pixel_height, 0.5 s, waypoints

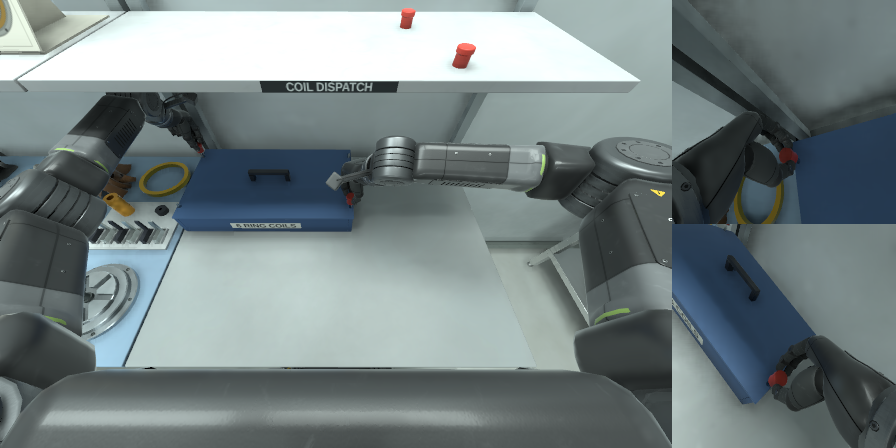R 42 453 388, -2 100 1, -38 -1 93, 19, tips 15 30 124, 23 64 125, 6 64 125, -10 43 56, -22 42 51. L -439 453 601, 6 100 0, 27 -2 -96, 17, tips 14 -30 124, 24 -61 125, 6 -64 125, -10 -43 56, -22 -42 51. Base. Head 0 54. Camera 574, 0 84 55, 100 0 0

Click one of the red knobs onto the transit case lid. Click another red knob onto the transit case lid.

R351196118500500500485t501507498i500496499m500498499r500500500l501499501 L197144118502500500484t503473489i498510496m499516493r500500500l501501501 B500500500 E500500
